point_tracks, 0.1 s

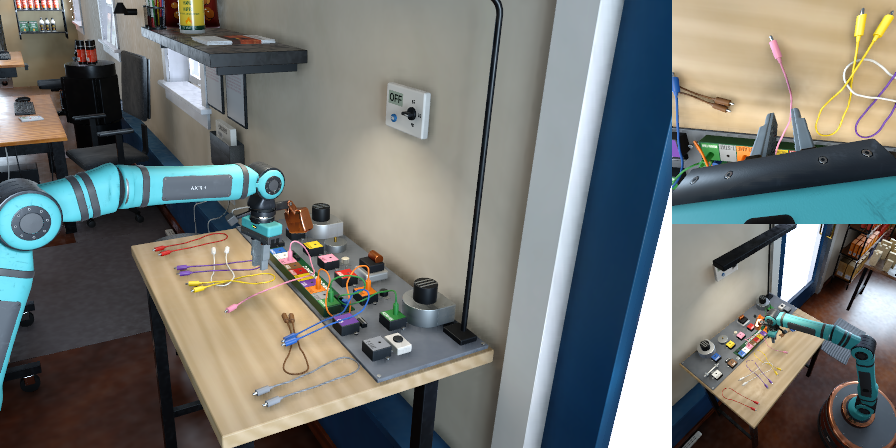R -199 103 1575, -8 94 33, -72 -28 63, 21. Camera 802, 2 -93 -38
0: (260.9, 218.9, 1.536)
1: (264.0, 264.8, 1.562)
2: (253.9, 259.7, 1.588)

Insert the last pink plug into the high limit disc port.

0: (265.4, 223.7, 1.535)
1: (261.2, 271.2, 1.537)
2: (249.9, 266.5, 1.561)
